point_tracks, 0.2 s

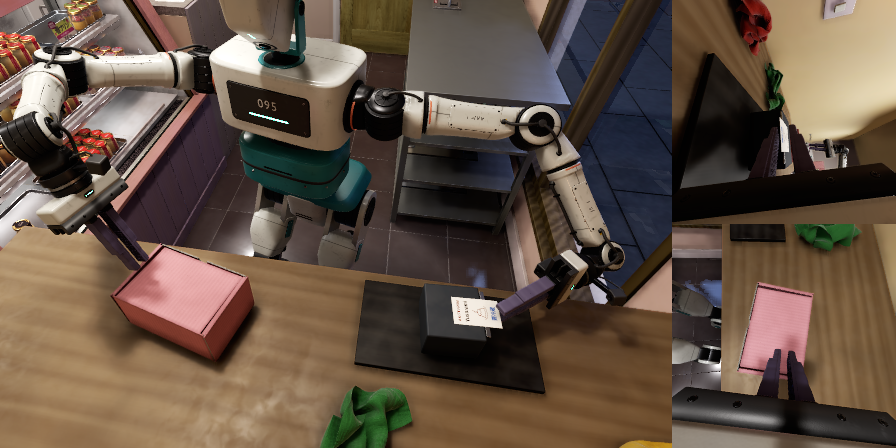R -373 66 747, 32 76 56, -37 65 -67, 12. L 322 168 772, -89 39 -23, -8 -65 -76, 20. Base. Camera 767, 1 -69 -73
0: (92.4, 208.2, 0.680)
1: (141.0, 252.6, 0.758)
2: (128.9, 264.8, 0.737)
10: (550.0, 283.7, 0.800)
11: (504.7, 305.3, 0.757)
12: (499.9, 315.2, 0.787)
base: (0.000, 0.000, 0.000)

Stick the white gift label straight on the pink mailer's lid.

0: (92.4, 208.1, 0.680)
1: (141.0, 252.6, 0.758)
2: (128.9, 264.8, 0.737)
10: (547.7, 284.5, 0.799)
11: (502.2, 306.2, 0.756)
12: (497.5, 316.0, 0.786)
